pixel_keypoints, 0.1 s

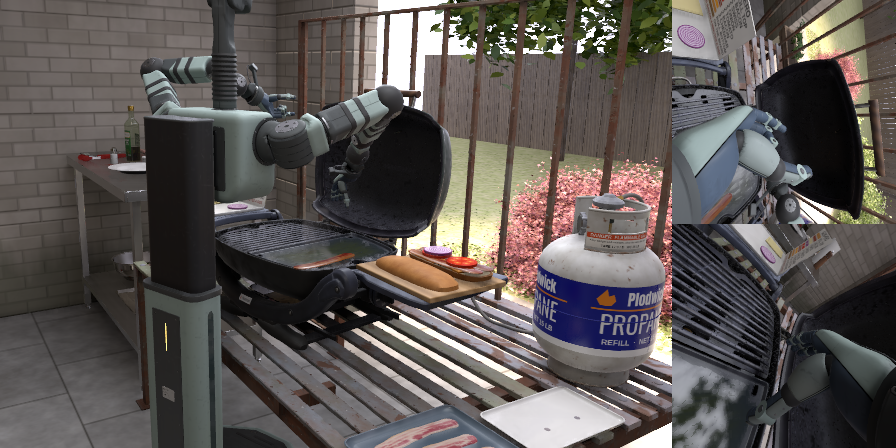R 14 -69 2067, -3 97 25, -37 -24 89, 81, tips 13 -16 100, 18 95 101, 3 96 102, -11 96 99. L -142 -381 2043, 99 -2 12, 9 -59 -80, 39, tips 12 -4 104, 13 -74 105, 6 -37 62, -8 -34 55. Base. Camera 772, 2 -97 -24

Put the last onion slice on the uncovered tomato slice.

R504413500t500500500i500500500m500500500r500500500 L418323500t500500500i500500500m500500499r500500500 B517558536
